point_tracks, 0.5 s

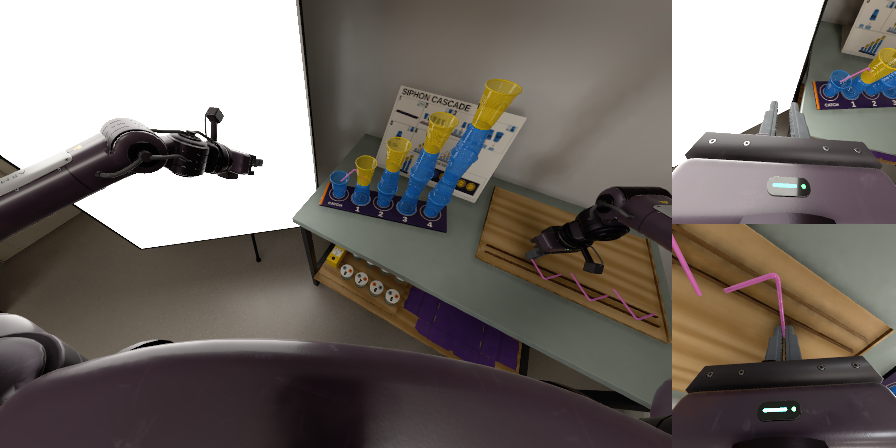R 611 98 698, -1 48 88, -100 5 -4, 4. L -224 -173 620, 29 -21 94, 92 32 -21, 16. Base. Camera 1418, 0 -56 -83
0: (566.3, 238.2, 0.593)
1: (534.9, 254.2, 0.698)
2: (527.5, 254.7, 0.697)
10: (220.8, 157.5, 0.508)
11: (259.5, 162.1, 0.616)
12: (248.4, 158.8, 0.624)
base: (0.000, 0.000, 0.000)

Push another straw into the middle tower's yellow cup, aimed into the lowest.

0: (569.5, 236.0, 0.584)
1: (536.6, 252.6, 0.689)
2: (530.4, 253.0, 0.689)
10: (227.0, 159.8, 0.508)
11: (267.2, 164.3, 0.613)
12: (254.4, 162.5, 0.626)
